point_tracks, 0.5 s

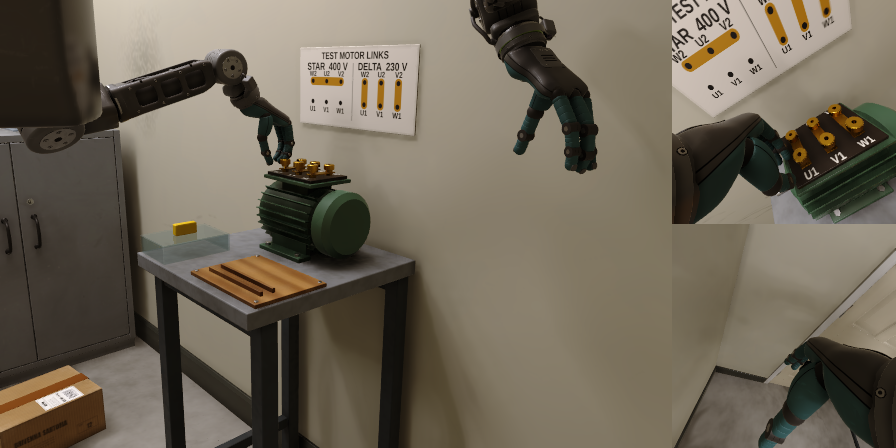R 285 -93 734, -1 95 30, 41 28 -87, 96, tips 15 -12 123, 21 106 124, 4 106 125, -13 107 122. L -132 -145 1231, 4 98 21, -73 17 -66, 21, tips 15 -29 124, 21 -65 126, 4 -65 125, -12 -66 121. Base. Camera 370, 2 -97 -26
0: (562.3, 57.5, 0.698)
1: (520.1, 145.6, 0.785)
2: (585.7, 160.1, 0.684)
3: (0.015, -0.012, 0.123)
4: (0.021, 0.106, 0.124)
5: (0.004, 0.106, 0.125)
6: (-0.013, 0.107, 0.122)
10: (272.3, 102.0, 1.207)
11: (268.1, 158.2, 1.218)
12: (282.8, 156.6, 1.245)
13: (0.015, -0.029, 0.124)
14: (0.021, -0.065, 0.126)
15: (0.004, -0.065, 0.125)
16: (-0.012, -0.066, 0.121)
base: (0.000, 0.000, 0.000)

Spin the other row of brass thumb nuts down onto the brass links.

0: (562.6, 57.1, 0.698)
1: (520.5, 145.3, 0.785)
2: (586.3, 159.6, 0.683)
10: (300.1, 104.8, 1.129)
11: (295.4, 164.8, 1.140)
12: (310.3, 162.9, 1.167)
14: (0.021, -0.065, 0.125)
